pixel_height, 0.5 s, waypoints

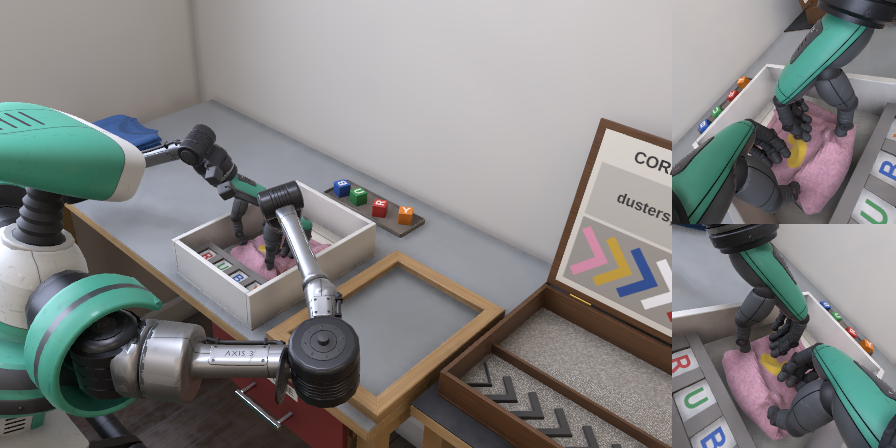R -106 822 1105, -18 98 0, 25 5 97, 34, tips 15 22 125, 21 71 125, 4 71 125, -13 71 122, -28 73 109. L -148 821 1166, -1 98 -17, -97 -5 -26, 33, tips 15 -23 124, 21 -71 125, 4 -71 126, -12 -71 122, -28 -73 109. Base. Camera 873, 1 56 83, 100 -2 0

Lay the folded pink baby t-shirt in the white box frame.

R276245073495500502500t500500500m500500500r500500500l500500500 L256227074498500505501t500501500i500499500m500500500r500500500l500500500 B500500500
